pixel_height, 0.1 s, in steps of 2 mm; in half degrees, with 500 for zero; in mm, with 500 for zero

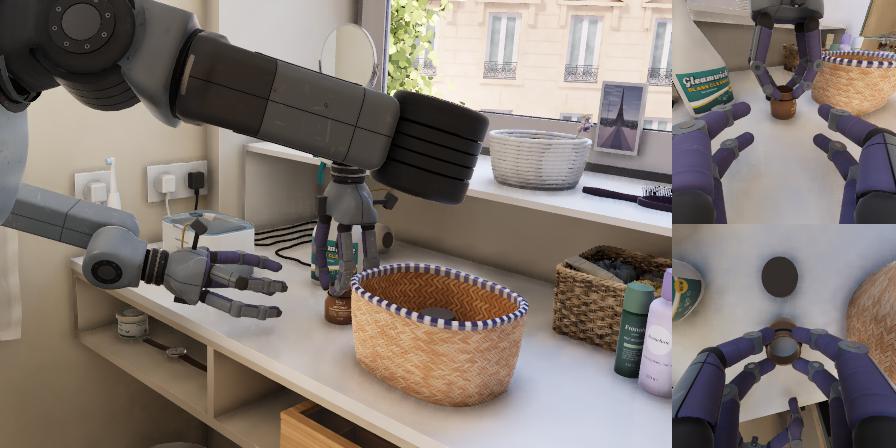R 28 396 1166, 0 100 0, 44 0 -90, 20, tips 23 -20 175, 22 19 176, -22 19 175, -22 -21 176. L -93 403 1146, 97 21 16, 16 0 -99, 85, tips 22 52 176, 22 -52 176, -22 -51 176, -22 51 176. Camera 1313, 1 24 97, 100 -4 0

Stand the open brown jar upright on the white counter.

R342283458500500500502t500498500i500502500m500502500r500498500 L270287455500500500499t500501500i500500500m500500500r500500500
